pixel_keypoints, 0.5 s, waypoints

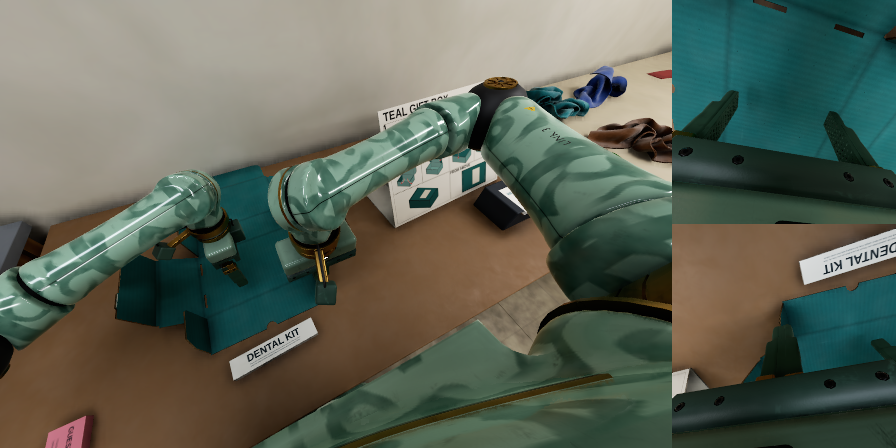R -28 97 431, 1 61 79, -91 33 -25, 0. L -228 85 535, 2 62 78, -46 -69 56, 100. Base. Head -25 52. Camera 526, 0 -61 -79

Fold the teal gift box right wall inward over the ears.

R487574619494610593485616594 L387526573401539558412599566 B500500500 E501500
